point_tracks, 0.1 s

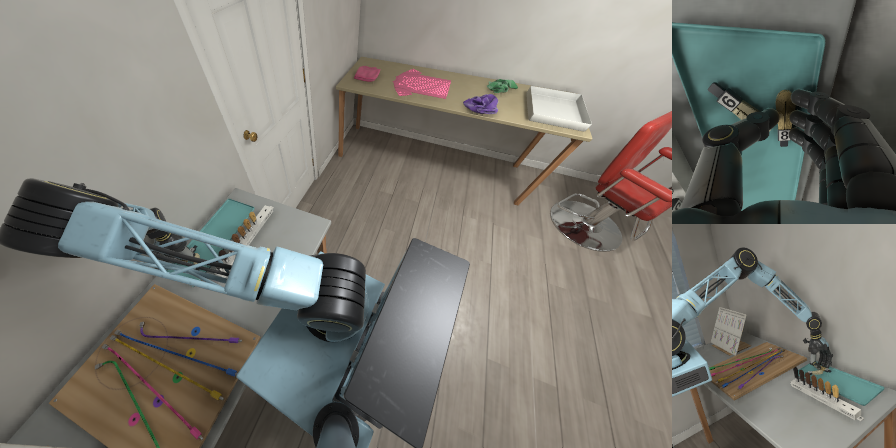R -683 142 1060, -8 54 83, -92 -35 14, 13, tips 0 -18 175, 30 17 177, 0 18 177, -30 19 177. Base. Camera 967, 0 -57 -82
0: (170.2, 241.7, 0.960)
1: (186.7, 255.8, 1.058)
2: (180.6, 253.1, 1.063)
3: (0.000, -0.018, 0.175)
4: (0.030, 0.017, 0.177)
5: (0.000, 0.018, 0.177)
6: (-0.030, 0.019, 0.177)
base: (0.000, 0.000, 0.000)

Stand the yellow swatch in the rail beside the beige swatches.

0: (171.3, 240.6, 0.966)
1: (189.0, 255.4, 1.062)
2: (180.2, 251.5, 1.069)
3: (0.000, -0.027, 0.176)
4: (0.030, 0.025, 0.178)
5: (0.000, 0.025, 0.178)
6: (-0.030, 0.025, 0.178)
